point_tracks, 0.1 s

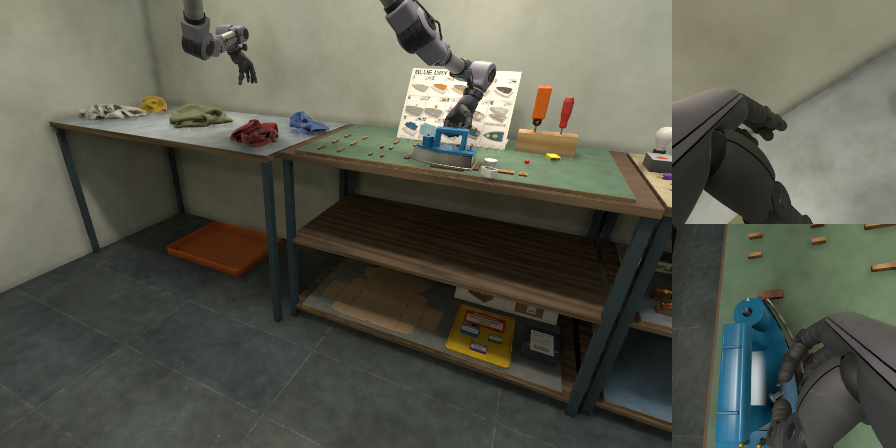R 403 -291 1221, -3 91 -41, -62 31 72, 7, tips 15 31 109, 22 62 109, 5 43 74, -11 40 66, -27 37 60. L -420 -673 1763, -1 90 43, -35 40 -85, 96, tips 15 12 123, 26 -105 124, 5 -106 125, -16 -106 122, -40 -102 103. Base. Camera 1141, 1 -90 -43
0: (454.2, 105.4, 1.270)
1: (461.6, 132.0, 1.211)
2: (454.5, 136.0, 1.231)
3: (0.015, 0.031, 0.109)
4: (0.022, 0.062, 0.109)
5: (0.005, 0.043, 0.074)
6: (-0.011, 0.040, 0.066)
7: (-0.027, 0.037, 0.060)
10: (243.7, 52.7, 1.711)
11: (239.3, 81.6, 1.714)
12: (252.8, 79.7, 1.812)
13: (0.015, 0.012, 0.123)
14: (0.026, -0.105, 0.124)
15: (0.005, -0.106, 0.125)
16: (-0.016, -0.106, 0.122)
17: (-0.040, -0.102, 0.103)
base: (0.000, 0.000, 0.000)

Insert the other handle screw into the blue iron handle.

0: (456.3, 103.7, 1.250)
1: (462.0, 135.7, 1.215)
2: (454.0, 137.9, 1.232)
3: (0.016, 0.031, 0.108)
6: (-0.012, 0.040, 0.066)
7: (-0.027, 0.037, 0.059)
10: (243.7, 52.6, 1.711)
11: (239.3, 81.5, 1.714)
12: (252.8, 79.6, 1.812)
